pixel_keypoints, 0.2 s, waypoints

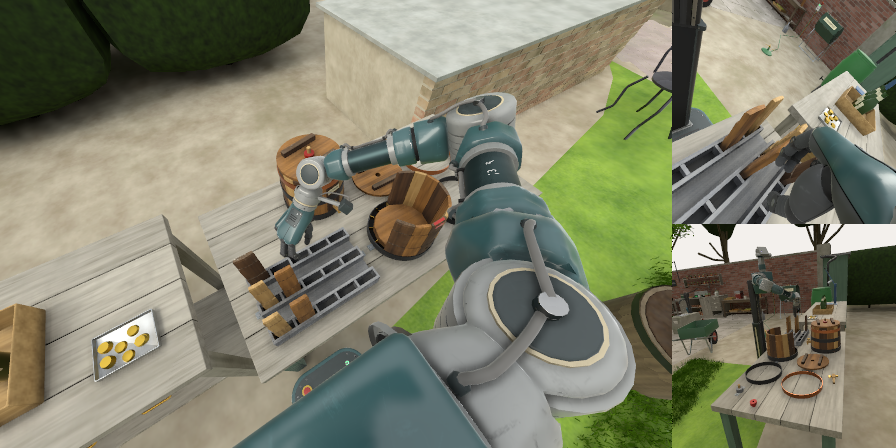R -97 64 661, 1 53 85, -63 66 -41, 32, tips 15 23 124, 24 70 126, 6 70 125, -10 40 66, -22 39 59. Base. Head -31 58. Camera 836, 0 -53 -85

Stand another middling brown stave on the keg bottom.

R449517470460538476455560474t500500500m500500500r500500500l500500500 B500500500
